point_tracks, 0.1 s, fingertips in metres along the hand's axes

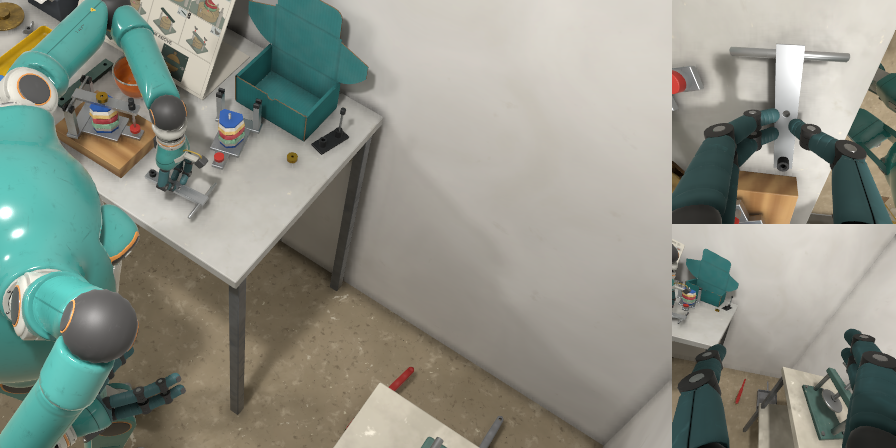R -294 228 1366, 72 -47 51, 66 24 -71, 126, tips 0 -75 146, 12 74 147, -12 74 147. L -358 -94 1943, -9 55 83, -46 72 -53, 9, tips 0 14 143, 12 -13 145, -12 -13 145. Base. Camera 1629, 10 -56 -83
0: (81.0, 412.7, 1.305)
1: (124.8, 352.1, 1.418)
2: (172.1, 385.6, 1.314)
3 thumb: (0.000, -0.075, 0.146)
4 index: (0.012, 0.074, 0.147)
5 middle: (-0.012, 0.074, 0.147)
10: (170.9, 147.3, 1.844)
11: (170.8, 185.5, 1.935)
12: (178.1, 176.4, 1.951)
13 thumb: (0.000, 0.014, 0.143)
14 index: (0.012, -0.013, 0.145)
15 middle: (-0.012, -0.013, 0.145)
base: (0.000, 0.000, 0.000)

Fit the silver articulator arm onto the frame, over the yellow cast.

0: (81.1, 412.9, 1.305)
1: (124.8, 352.3, 1.418)
2: (172.2, 385.8, 1.314)
10: (182.0, 139.1, 1.822)
11: (183.6, 177.0, 1.916)
12: (187.1, 170.2, 1.927)
13 thumb: (0.000, -0.002, 0.136)
14 index: (0.012, -0.001, 0.140)
15 middle: (-0.012, -0.001, 0.140)
